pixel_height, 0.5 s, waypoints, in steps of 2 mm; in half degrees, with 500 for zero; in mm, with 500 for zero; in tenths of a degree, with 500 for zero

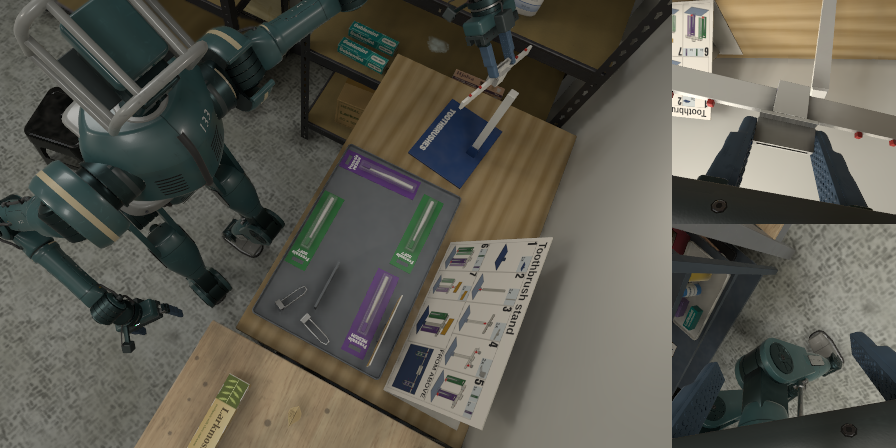R -402 1340 187, 33 94 -1, -88 30 -38, 110. L 413 786 664, 47 71 -52, 74 1 68, 47. Base. Camera 2002, 6 94 35, 100 -7 0

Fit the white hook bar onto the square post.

R160321331 L501062599504481502490
